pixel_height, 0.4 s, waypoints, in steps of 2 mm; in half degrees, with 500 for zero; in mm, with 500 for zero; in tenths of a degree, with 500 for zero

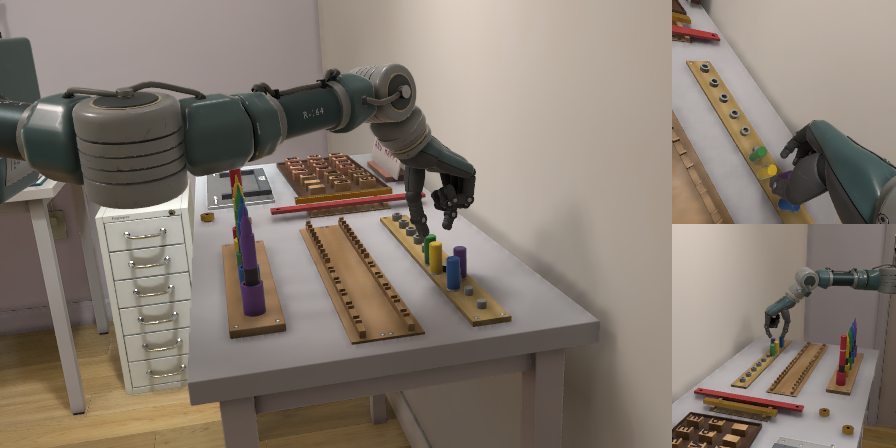R 121 296 920, 0 100 0, 81 0 59, 16, tips 15 25 124, 15 69 125, 7 43 74, -10 40 66, -22 39 60. Base. Camera 1177, -2 30 95, 100 7 0

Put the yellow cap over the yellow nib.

R435244425500500500501t500499500i500500500m500500500r500500499l500500500 B500500500
